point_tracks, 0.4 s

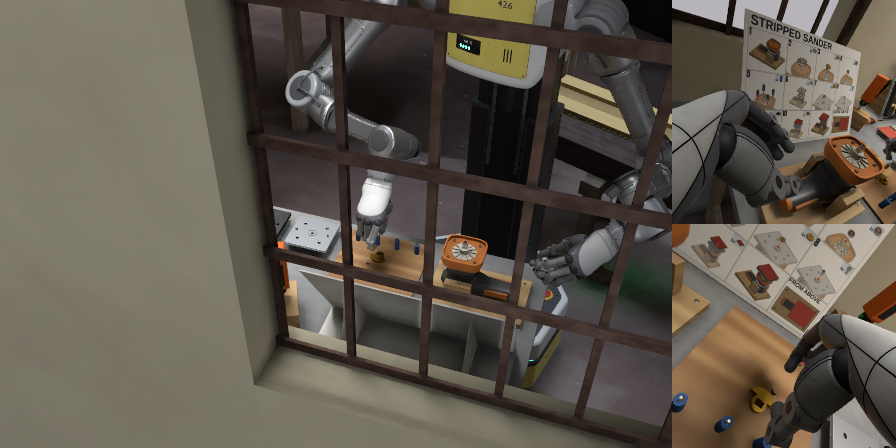R 98 38 1886, 3 75 66, -39 61 -68, 24, tips 15 23 122, 17 78 124, 7 47 80, -11 43 71. L 436 75 1695, -68 16 71, 51 -59 62, 27, tips 15 -29 134, 24 -72 136, 6 -72 135, -11 -73 131. Base. Camera 1358, -4 -74 -67
0: (376.7, 199.9, 1.807)
1: (380.0, 233.4, 1.901)
2: (373.3, 245.0, 1.871)
3: (0.015, 0.023, 0.122)
4: (0.017, 0.078, 0.124)
5: (0.007, 0.047, 0.080)
6: (-0.011, 0.043, 0.071)
10: (591.9, 250.7, 1.610)
11: (544.2, 251.7, 1.710)
12: (536.5, 265.3, 1.681)
13: (0.015, -0.029, 0.134)
14: (0.024, -0.072, 0.136)
15: (0.006, -0.072, 0.135)
16: (-0.011, -0.073, 0.131)
base: (0.000, 0.000, 0.000)

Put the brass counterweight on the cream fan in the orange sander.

0: (377.5, 203.5, 1.815)
1: (380.7, 236.8, 1.908)
2: (373.3, 248.3, 1.879)
3: (0.015, 0.022, 0.122)
4: (0.016, 0.078, 0.124)
5: (0.007, 0.048, 0.079)
6: (-0.011, 0.043, 0.070)
10: (591.9, 250.8, 1.610)
11: (544.2, 251.7, 1.710)
12: (536.4, 265.4, 1.681)
14: (0.024, -0.073, 0.135)
